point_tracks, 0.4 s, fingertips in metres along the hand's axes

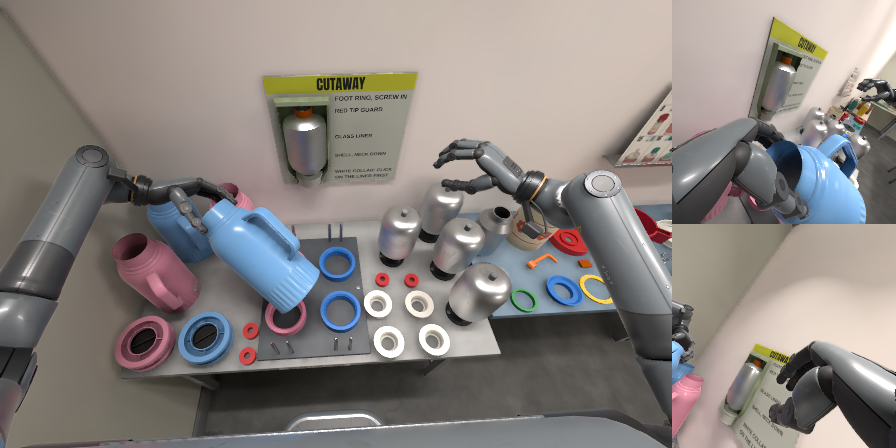R 228 -107 597, -68 3 74, -39 -86 -32, 29, tips 17 24 123, 26 69 125, 6 69 124, -15 70 121. L -271 -21 646, 71 68 19, -44 64 -63, 77, tips 17 -2 125, 28 -94 125, 6 -97 125, -17 -91 121. Base. Camera 869, 0 -61 -79
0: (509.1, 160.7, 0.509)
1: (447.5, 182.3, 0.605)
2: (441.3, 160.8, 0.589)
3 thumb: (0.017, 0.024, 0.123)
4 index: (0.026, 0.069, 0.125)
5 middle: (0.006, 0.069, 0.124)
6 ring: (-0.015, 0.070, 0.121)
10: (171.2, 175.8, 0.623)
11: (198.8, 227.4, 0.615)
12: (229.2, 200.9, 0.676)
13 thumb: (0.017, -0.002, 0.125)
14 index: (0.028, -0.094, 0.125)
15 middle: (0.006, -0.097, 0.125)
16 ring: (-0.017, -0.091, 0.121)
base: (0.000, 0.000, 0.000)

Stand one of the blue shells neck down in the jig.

0: (491.1, 177.1, 0.516)
1: (426.5, 189.4, 0.598)
2: (422.6, 169.1, 0.571)
3 thumb: (0.017, 0.024, 0.124)
4 index: (0.025, 0.069, 0.125)
5 middle: (0.006, 0.070, 0.124)
10: (174.5, 178.9, 0.626)
11: (209.6, 218.5, 0.599)
12: (233.0, 198.0, 0.659)
13 thumb: (0.021, -0.037, 0.124)
14 index: (0.026, -0.067, 0.124)
15 middle: (0.005, -0.082, 0.125)
